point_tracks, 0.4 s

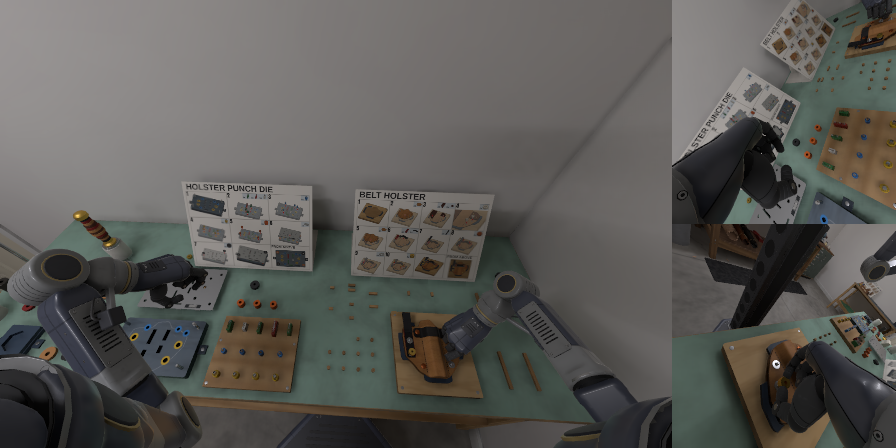R 320 340 674, 0 67 74, -85 39 -35, 5, tips 18 32 106, 18 60 108, 7 45 63, -10 43 56, -22 42 51. L -338 161 576, 0 67 75, -67 55 -50, 10, tips 17 -29 107, 18 -65 108, 6 -44 74, -10 -40 66, -22 -39 59. Base. Head 3 48. Camera 769, 0 -67 -74
0: (472.0, 334.0, 0.585)
1: (457.1, 346.6, 0.678)
2: (450.7, 351.9, 0.670)
3: (0.018, 0.032, 0.106)
4: (0.018, 0.060, 0.108)
5: (0.007, 0.045, 0.063)
6: (-0.010, 0.043, 0.056)
7: (-0.022, 0.042, 0.051)
10: (161.5, 264.8, 0.487)
11: (181.9, 297.6, 0.569)
12: (194.5, 288.5, 0.584)
13: (0.017, -0.029, 0.107)
14: (0.018, -0.065, 0.108)
15: (0.006, -0.044, 0.074)
16: (-0.010, -0.040, 0.066)
17: (-0.022, -0.039, 0.059)
base: (0.000, 0.000, 0.000)
head: (0.052, 0.838)

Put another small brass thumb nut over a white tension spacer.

0: (471.5, 334.4, 0.589)
1: (456.1, 347.4, 0.681)
2: (451.0, 351.6, 0.674)
3: (0.017, 0.036, 0.104)
4: (0.020, 0.053, 0.104)
5: (0.007, 0.045, 0.062)
10: (161.5, 264.8, 0.487)
11: (181.8, 297.6, 0.569)
12: (194.5, 288.4, 0.584)
16: (-0.010, -0.040, 0.065)
17: (-0.021, -0.039, 0.059)
head: (0.054, 0.838)
